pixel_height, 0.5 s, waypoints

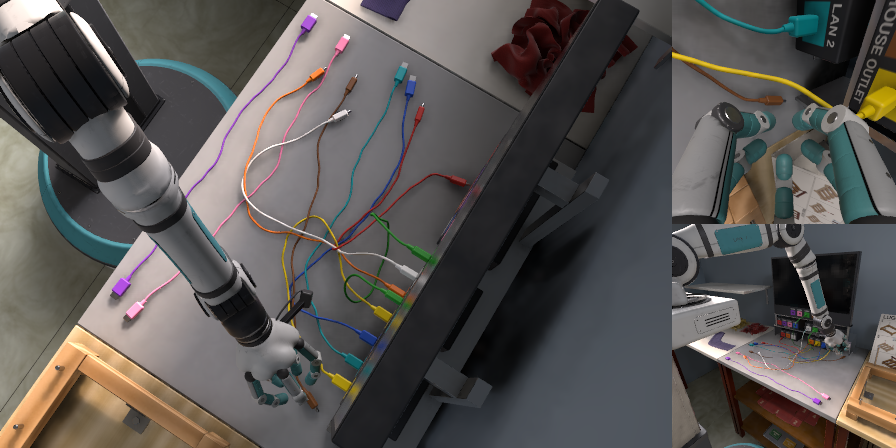R -64 1187 1, 34 79 -51, -13 -50 -86, 37, tips 0 -27 146, 26 -8 147, 15 21 146, -15 22 147, -25 -8 147. Base. Camera 1274, 1 98 22, 100 -1 0

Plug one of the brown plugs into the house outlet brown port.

R301390042495501496501t500500500i499500499m500500500r500500500l500500500 B500500500
